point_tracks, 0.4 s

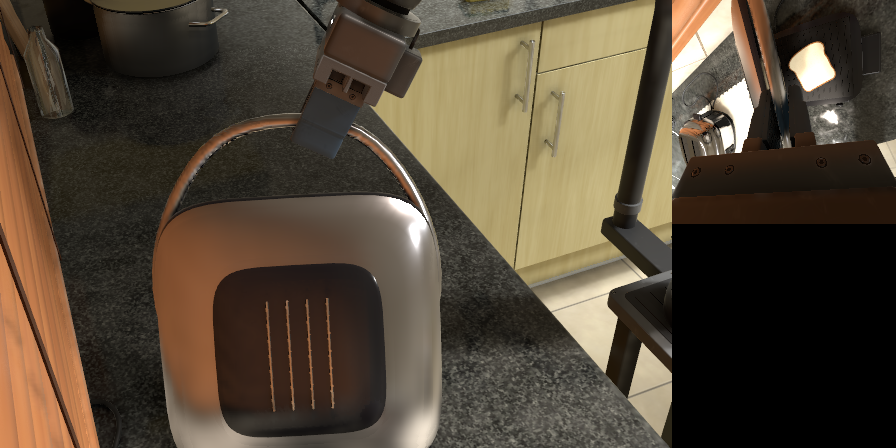R -15 -75 697, -42 83 37, 2 -40 91, 13. Camera 728, -4 -79 -61
0: (382.2, -4.4, 0.653)
1: (316.5, 137.4, 0.683)
2: (317.9, 125.2, 0.712)

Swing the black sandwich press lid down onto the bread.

0: (365.5, 19.6, 0.758)
1: (317.7, 144.8, 0.786)
2: (319.5, 139.7, 0.806)
